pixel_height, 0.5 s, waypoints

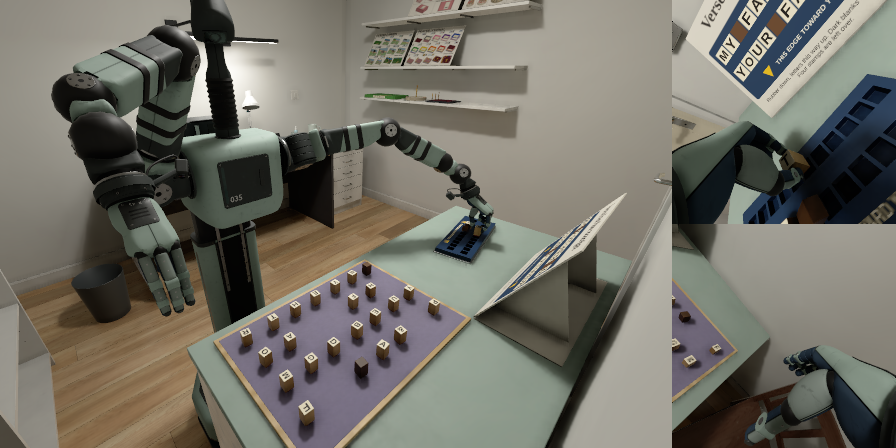R -223 258 342, 0 100 0, 67 0 -74, 81, tips 13 -10 103, 18 89 104, 3 90 105, -11 90 102. L 494 508 968, 0 100 0, -80 0 60, 7, tips 13 -26 104, 13 -53 105, 5 -37 53, -8 -35 48. Base. Camera 561, 0 45 89, 100 1 0

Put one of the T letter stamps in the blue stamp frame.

R172281303500500500500 L477230045500494499493t500486495i502514495m500499500r500499499 B500500500
